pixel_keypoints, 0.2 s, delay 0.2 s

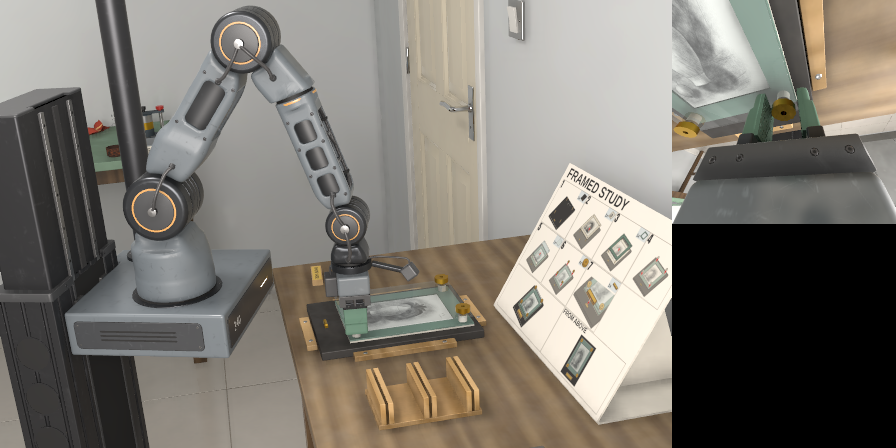R 34 171 1512, 7 94 33, 4 33 -94, 32. Base. Camera 711, -8 -94 -33

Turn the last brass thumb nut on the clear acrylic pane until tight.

R514545499512632498525649500 B500500500
